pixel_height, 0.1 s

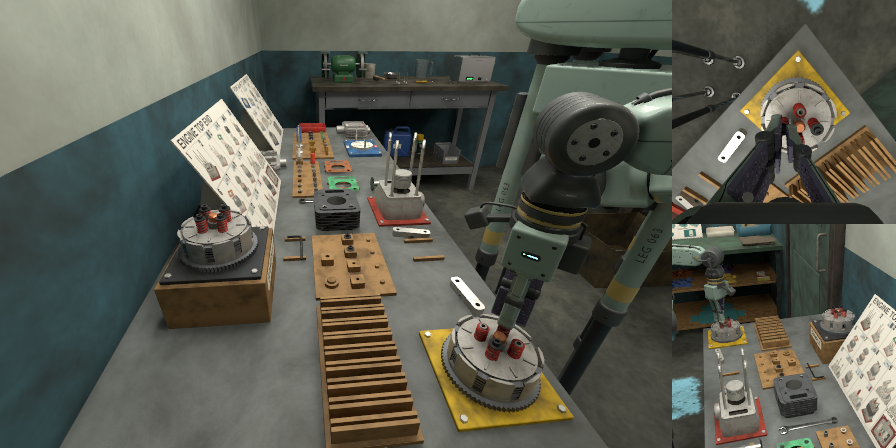R 241 327 316, 1 100 0, -62 0 -78, 5. Base. Camera 431, 0 51 86, 100 -1 0

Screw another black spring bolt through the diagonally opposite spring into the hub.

R508312104500542500495 B500500500
